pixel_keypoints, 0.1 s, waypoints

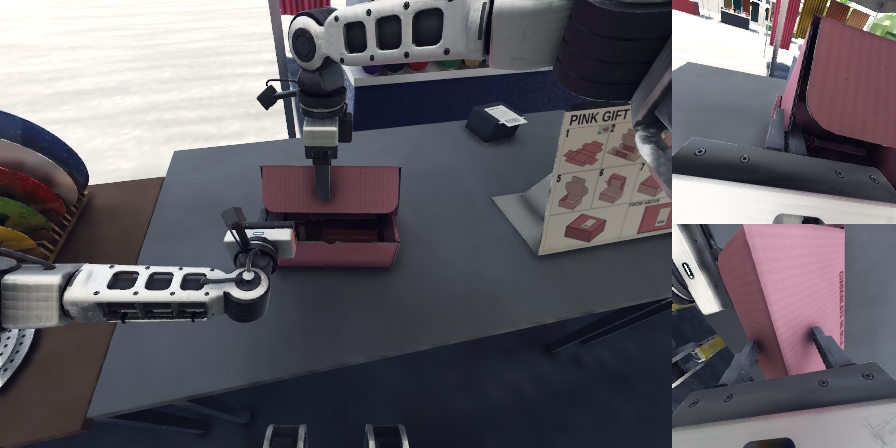R -20 -82 483, 0 70 71, 2 -71 70, 74. L -129 -34 542, -1 -64 77, 100 -3 -1, 2. Base. Head 0 50. Camera 516, 0 -64 -77

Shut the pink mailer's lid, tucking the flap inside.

R487345500488460534490410507 L423536498440472498432473498 B499500500 E500499
